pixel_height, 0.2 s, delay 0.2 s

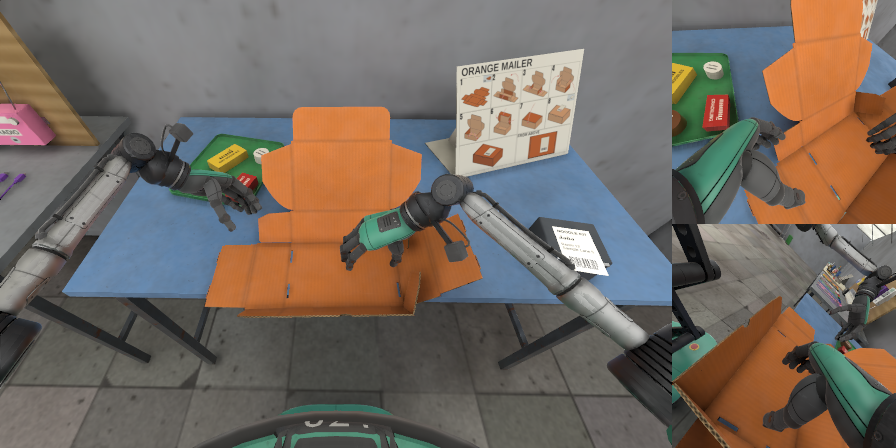R 75 506 309, -5 100 1, -100 -5 -7, 79, tips 15 0 125, 21 94 126, 4 94 125, -12 95 122, -28 97 106. L -201 465 405, 56 68 -48, -29 -38 -88, 81, tips 15 1 124, 21 -96 125, 4 -95 125, -12 -96 122, -28 -97 106. Base. Head 0 48. Camera 577, 0 77 63, 100 0 0

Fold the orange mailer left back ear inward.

R363274026498506497495t500501500i500498500m500498500r500497500l500497502 L254207093448463488498t500497500i501501500m500500500r500502500l500502501 B500500500 E500500
